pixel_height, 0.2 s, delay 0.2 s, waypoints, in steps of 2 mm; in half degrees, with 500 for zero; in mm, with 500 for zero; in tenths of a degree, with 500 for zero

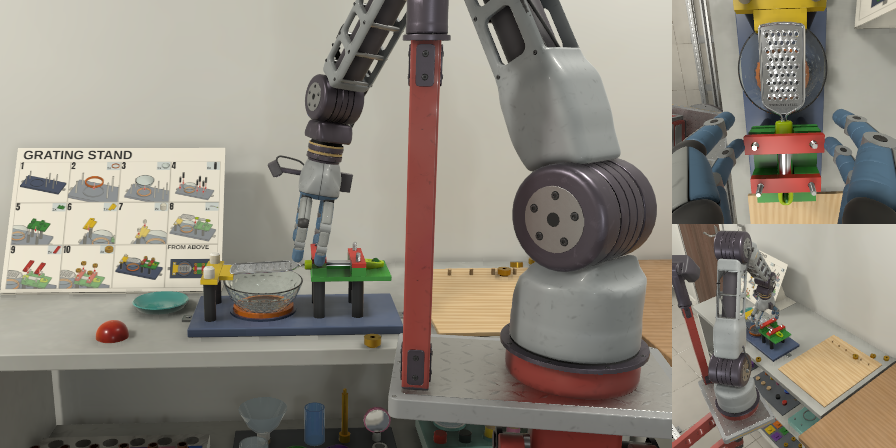R -46 309 1187, -17 99 0, -5 0 100, 110, tips 19 -63 147, 18 63 147, -18 56 149, -18 -56 149. Base. Camera 1281, 0 22 97, 100 0 0

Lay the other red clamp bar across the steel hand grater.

R308241489500501500495t500505500i500498500m500505499r500496499 B500500500
